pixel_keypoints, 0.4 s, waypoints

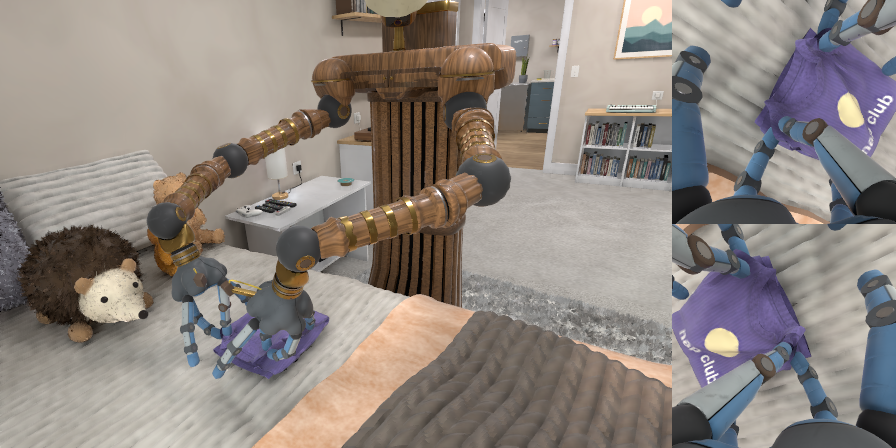R -257 245 922, 42 89 15, -86 34 39, 1, tips 0 1 179, 119 0 176, 3 22 178, -119 0 176. L -146 264 857, -29 78 55, -65 -58 49, 0, tips 0 4 178, 119 0 175, 1 -16 178, -118 0 176. Base. Camera 618, -7 -93 -37

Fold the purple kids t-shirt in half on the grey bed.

R358598485386663488381665485t500505497i499500500m497493496r501500500 L436639479423686485431699483t500495497i499500500m499508496r500500500 B500500500
